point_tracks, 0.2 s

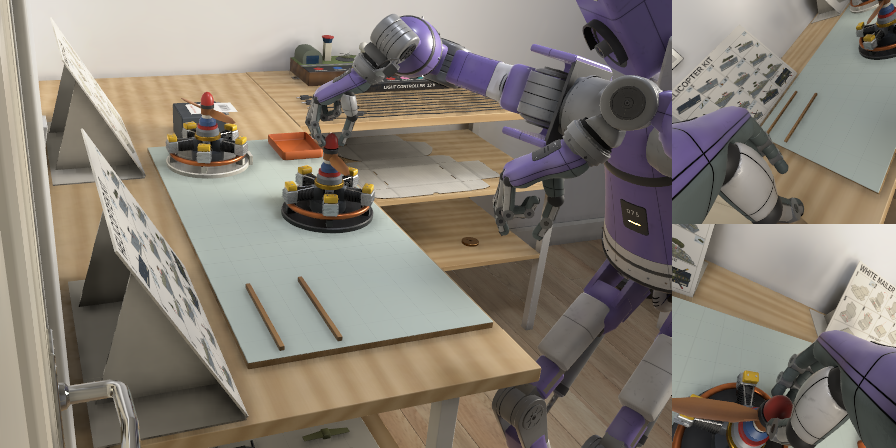R -8 -163 1534, -6 91 42, -100 -8 4, 21, tips 15 28 124, 24 64 125, 6 64 125, -10 42 57. L 257 6 1105, -6 90 43, 98 13 -15, 18, tips 15 -25 125, 15 -70 126, 6 -44 74, -10 -40 66. Base. Camera 675, 6 -90 -43
0: (334.0, 76.3, 1.484)
1: (341.2, 138.6, 1.533)
2: (320.0, 136.9, 1.535)
3: (0.015, 0.028, 0.124)
4: (0.024, 0.064, 0.125)
5: (0.006, 0.064, 0.125)
6: (-0.010, 0.042, 0.057)
10: (535.2, 145.2, 1.053)
11: (534.7, 229.0, 1.102)
12: (507.2, 225.3, 1.108)
13: (0.015, -0.025, 0.125)
14: (0.015, -0.070, 0.126)
15: (0.006, -0.044, 0.074)
16: (-0.010, -0.040, 0.066)
base: (0.000, 0.000, 0.000)

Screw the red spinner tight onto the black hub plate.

0: (333.8, 76.1, 1.484)
1: (336.3, 138.9, 1.530)
2: (324.1, 136.4, 1.539)
3: (0.017, 0.042, 0.120)
4: (0.023, 0.056, 0.123)
5: (0.006, 0.059, 0.123)
10: (534.9, 145.2, 1.053)
11: (534.4, 229.1, 1.102)
12: (507.0, 225.4, 1.108)
15: (0.006, -0.043, 0.074)
16: (-0.010, -0.040, 0.065)
